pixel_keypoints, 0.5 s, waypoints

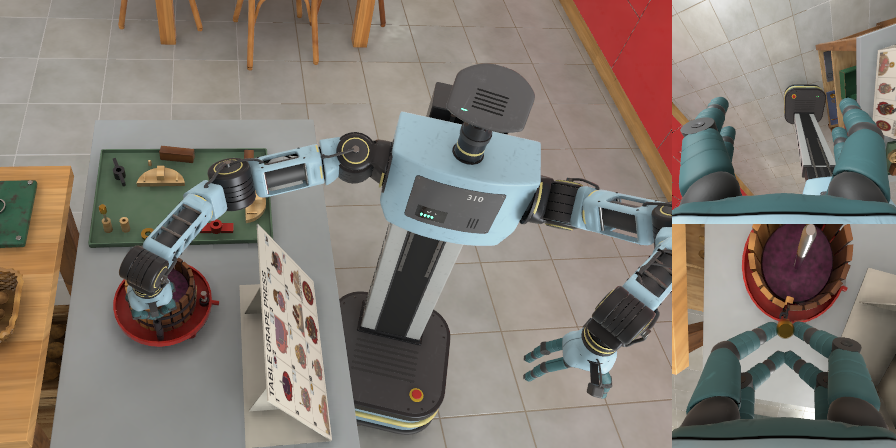R -387 175 1374, -17 42 89, 93 -21 29, 12, tips 19 -13 130, 19 15 131, -19 6 130, -19 -5 130. L 414 271 1167, -11 60 79, -97 -22 3, 112, tips 19 66 131, 19 -66 131, -19 -66 131, -19 66 131. Base. Camera 1453, 11 -60 -79

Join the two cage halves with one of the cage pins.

R315612529315639528324636526t500512495i500480491m500483491r500516491 L756678500692710500763735500 B500500500
